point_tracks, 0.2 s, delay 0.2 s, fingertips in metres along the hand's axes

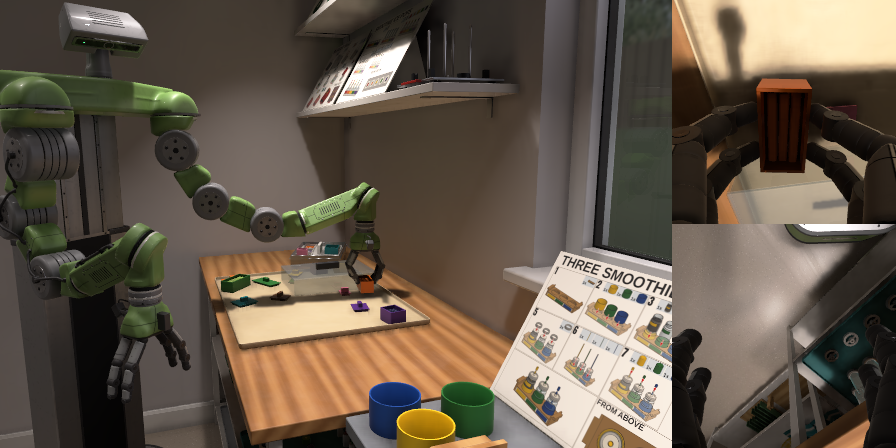R -354 293 992, 1 99 16, 47 -15 87, 126, tips 18 -74 147, 18 74 147, -18 74 147, -18 -74 147. L 90 169 1610, 1 99 16, -99 3 -13, 35, tips 19 25 146, 18 -26 146, -18 -26 146, -18 25 146. Base. Camera 480, -1 -99 -16
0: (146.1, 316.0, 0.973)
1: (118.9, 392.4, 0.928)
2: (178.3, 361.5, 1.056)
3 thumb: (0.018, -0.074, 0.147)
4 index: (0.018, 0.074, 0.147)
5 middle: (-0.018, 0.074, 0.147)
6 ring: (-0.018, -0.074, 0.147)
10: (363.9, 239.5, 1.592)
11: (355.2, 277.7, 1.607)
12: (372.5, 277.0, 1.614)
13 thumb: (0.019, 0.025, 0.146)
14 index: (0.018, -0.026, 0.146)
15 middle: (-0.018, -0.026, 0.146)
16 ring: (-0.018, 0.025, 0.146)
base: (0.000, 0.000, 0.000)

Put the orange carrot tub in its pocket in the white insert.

0: (145.9, 316.0, 0.972)
1: (118.8, 392.5, 0.928)
2: (178.2, 361.4, 1.055)
10: (359.3, 217.2, 1.615)
11: (353.2, 255.0, 1.632)
12: (365.6, 254.6, 1.636)
13 thumb: (0.019, 0.013, 0.143)
14 index: (0.018, -0.009, 0.141)
15 middle: (-0.018, -0.011, 0.142)
16 ring: (-0.018, 0.009, 0.141)
